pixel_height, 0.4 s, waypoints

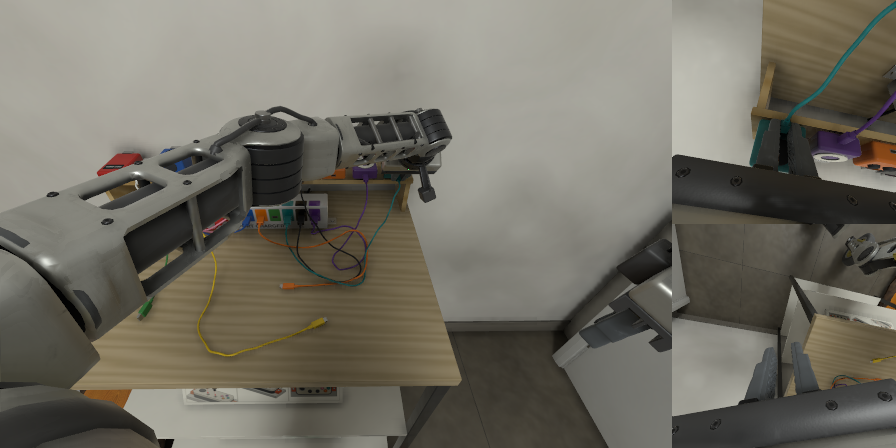R 300 309 166, -8 98 16, -90 0 -44, 19. L 147 376 587, -2 78 62, -100 -1 -1, 11. Base. Head 25 42. Camera 504, 0 67 74, 100 0 0

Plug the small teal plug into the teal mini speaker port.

R602329194500500500500 L397176124501500499489
